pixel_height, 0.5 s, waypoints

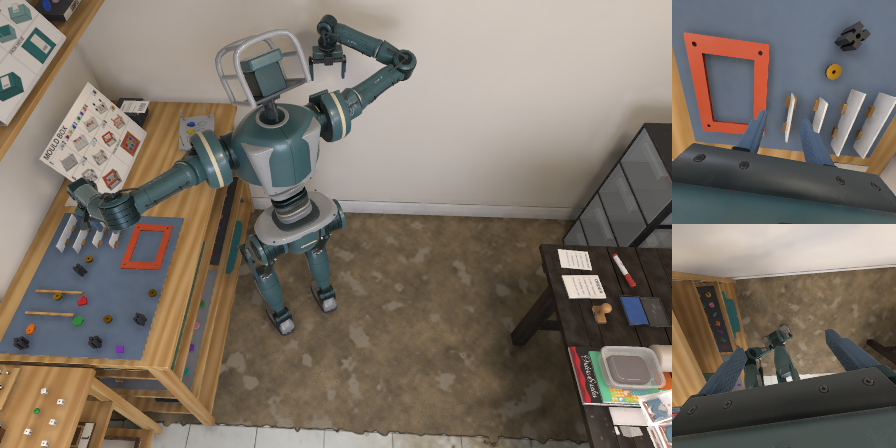R -34 1115 1524, -1 100 1, 99 1 12, 110. L -788 1290 914, -1 100 0, -99 -1 15, 46. Base. Camera 1402, 0 81 59, 100 0 0

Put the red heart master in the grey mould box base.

R327075287 L077274109499451499500 B500500500
